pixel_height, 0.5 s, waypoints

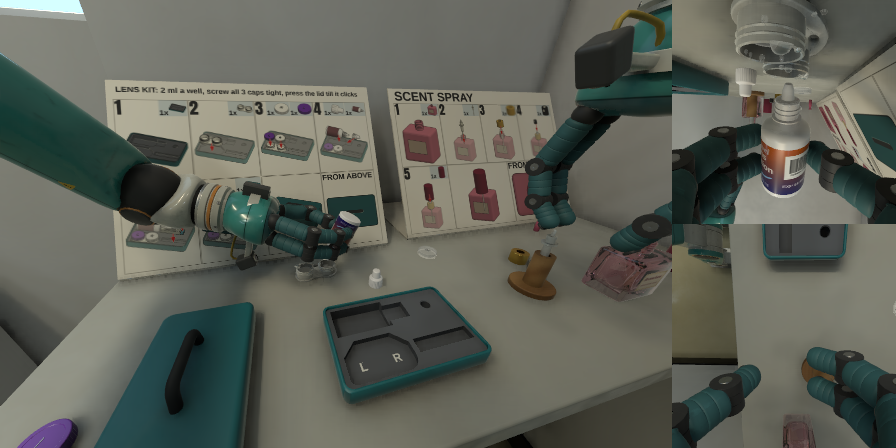R 228 86 181, 0 100 -1, -30 1 95, 32, tips 0 -25 145, 12 24 147, -12 24 147. L 3 150 283, 96 27 11, -11 0 99, 26, tips 0 22 145, 12 -21 146, -12 -21 146. Base. Head -14 26. Camera 216, 0 44 90, 100 0 0

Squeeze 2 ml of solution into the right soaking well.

R590221131500500500501t500499500i500500500m500500500 L337231066500500500486t500488495i500509497m500511496 E500499
